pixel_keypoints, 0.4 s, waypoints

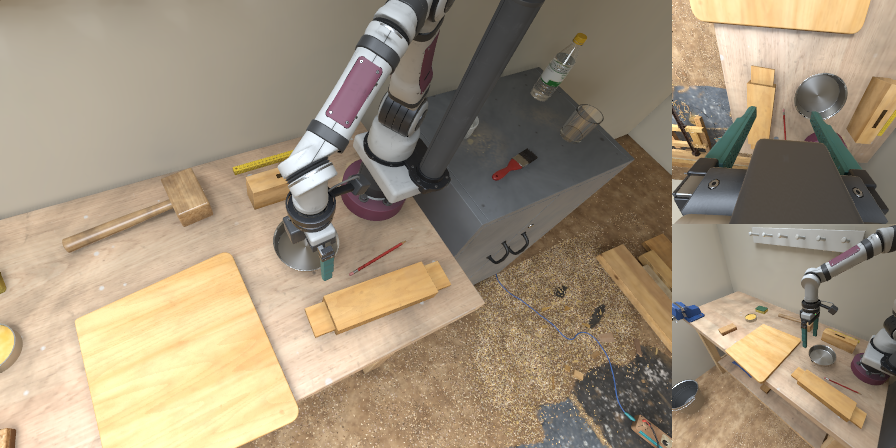R -36 50 691, -1 47 88, -45 -79 42, 80. Camera 826, 13 -51 -85

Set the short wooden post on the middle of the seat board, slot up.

R441410646465488634445430625
